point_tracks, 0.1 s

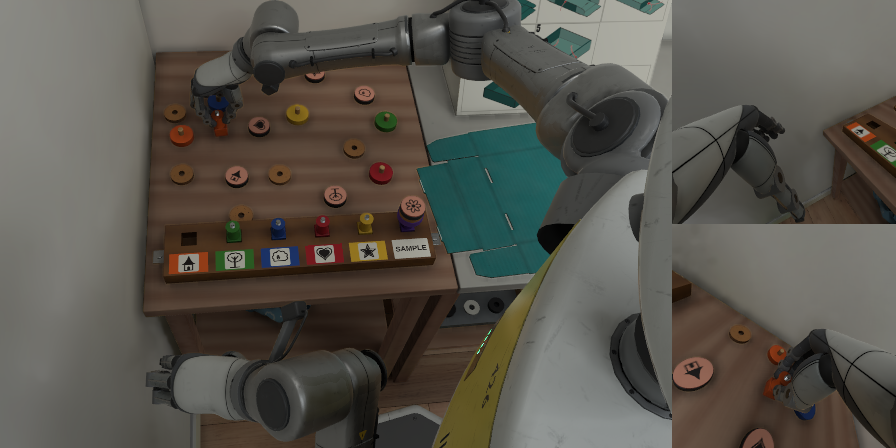R -224 -204 1156, -7 51 86, -100 -2 -8, 7, tips 17 39 133, 26 63 135, 6 62 134, -11 43 68. L -164 191 796, -10 18 98, 99 1 10, 104, tips 9 10 133, 25 -112 135, 6 -113 135, -11 -113 131. Base. Camera 1718, 7 -51 -86
0: (212.2, 71.3, 1.053)
1: (225.6, 116.8, 1.157)
2: (211.4, 116.4, 1.155)
3: (0.017, 0.039, 0.133)
4: (0.026, 0.063, 0.135)
5: (0.006, 0.062, 0.134)
6: (-0.011, 0.043, 0.068)
10: (200.6, 373.4, 0.678)
11: (258.5, 366.8, 0.802)
12: (163.5, 368.0, 0.789)
13: (0.009, 0.010, 0.133)
14: (0.025, -0.112, 0.135)
15: (0.006, -0.113, 0.135)
16: (-0.011, -0.113, 0.131)
base: (0.000, 0.000, 0.000)

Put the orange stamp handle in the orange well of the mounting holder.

0: (211.7, 67.4, 1.042)
1: (223.5, 113.6, 1.146)
2: (212.8, 113.3, 1.144)
3: (0.018, 0.057, 0.126)
4: (0.024, 0.053, 0.131)
5: (0.006, 0.054, 0.131)
6: (-0.011, 0.043, 0.066)
10: (200.6, 373.5, 0.678)
11: (258.4, 366.9, 0.802)
12: (163.4, 368.1, 0.789)
